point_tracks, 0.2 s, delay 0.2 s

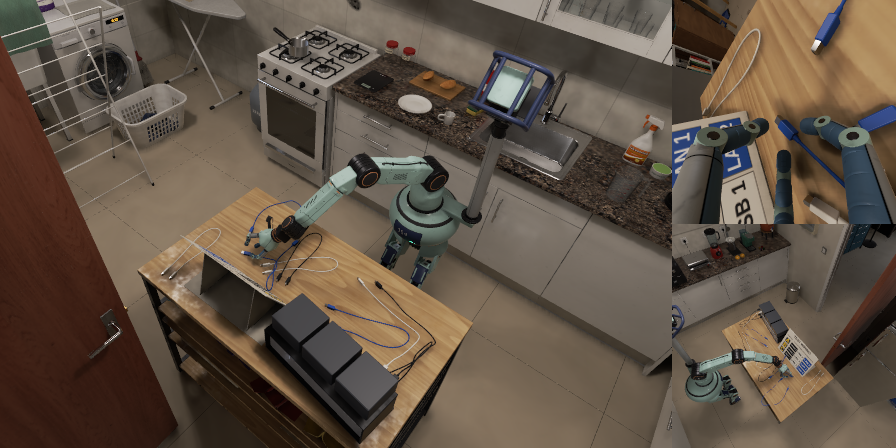R -350 100 1996, -74 34 59, 64 64 43, 41, tips 0 -28 147, 25 15 146, -25 14 147. Base. Camera 1574, 6 -69 -72
0: (270.2, 237.6, 1.925)
1: (246.2, 242.3, 1.983)
2: (256.5, 251.3, 2.009)
3: (0.000, -0.028, 0.147)
4: (0.025, 0.015, 0.146)
5: (-0.025, 0.014, 0.147)
base: (0.000, 0.000, 0.000)

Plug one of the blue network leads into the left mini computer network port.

0: (265.7, 241.4, 1.937)
1: (243.4, 247.4, 1.998)
2: (250.7, 253.7, 2.016)
3: (0.000, -0.019, 0.144)
4: (0.015, 0.009, 0.143)
5: (-0.014, 0.008, 0.143)
